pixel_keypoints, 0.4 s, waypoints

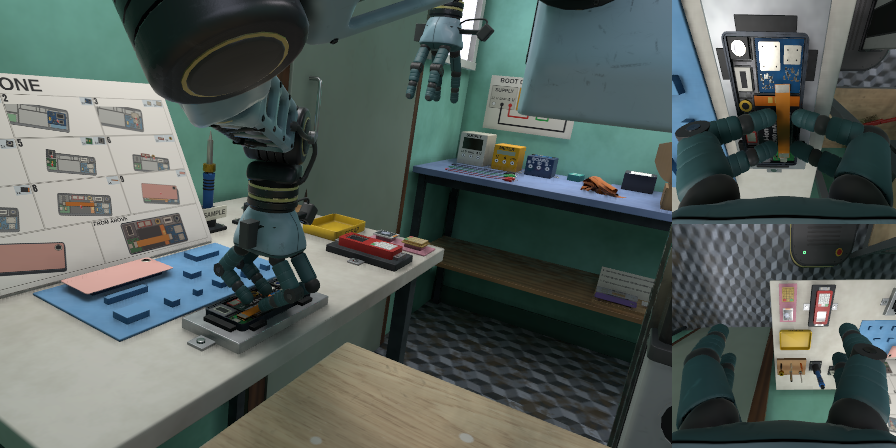R 184 -245 950, -11 96 26, -53 17 -83, 112, tips 19 -66 131, 19 66 131, -19 66 131, -19 -66 131. L -90 107 637, -11 96 26, 85 23 -48, 12, tips 19 14 109, 19 -14 109, -19 -14 109, -19 14 109. Base. Camera 1119, 11 -96 -26

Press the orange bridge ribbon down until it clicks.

R606204500 L437484496442627494419614498t500500500i500500500m500499500r500500500 B500500500
